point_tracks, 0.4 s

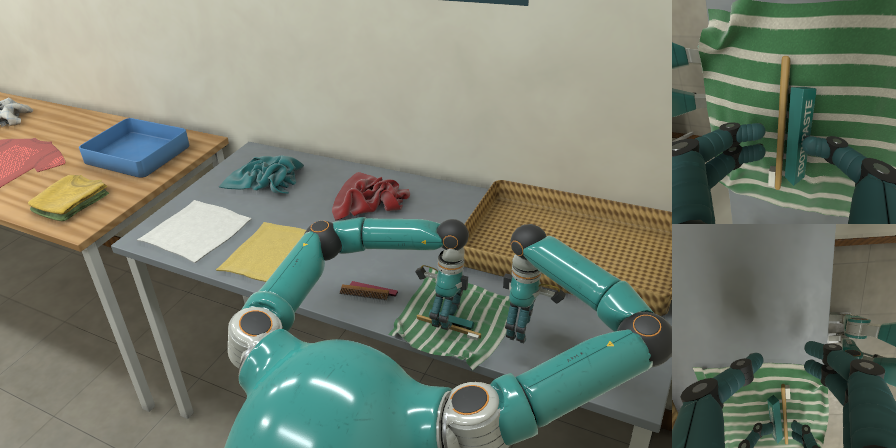R 413 228 1500, 10 82 57, -50 53 -68, 45, tips 0 -32 146, 12 30 147, -12 30 147. L 269 232 1626, 3 88 47, 50 -42 76, 35, tips 0 26 129, 12 -26 130, -12 -26 131. Base. Camera 1153, -10 -82 -56
0: (524.4, 284.1, 1.432)
1: (525.4, 316.3, 1.523)
2: (516.3, 334.9, 1.478)
3: (0.000, -0.032, 0.146)
4: (0.012, 0.030, 0.147)
5: (-0.012, 0.030, 0.147)
10: (449.1, 277.2, 1.570)
11: (451.1, 313.4, 1.647)
12: (442.6, 325.5, 1.605)
13: (0.000, 0.026, 0.129)
14: (0.012, -0.026, 0.130)
15: (-0.012, -0.026, 0.131)
base: (0.000, 0.000, 0.000)

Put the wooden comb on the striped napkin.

4: (0.012, 0.031, 0.147)
10: (449.2, 276.8, 1.569)
11: (451.2, 313.1, 1.646)
12: (442.5, 325.3, 1.603)
13: (0.000, 0.027, 0.130)
15: (-0.012, -0.026, 0.130)
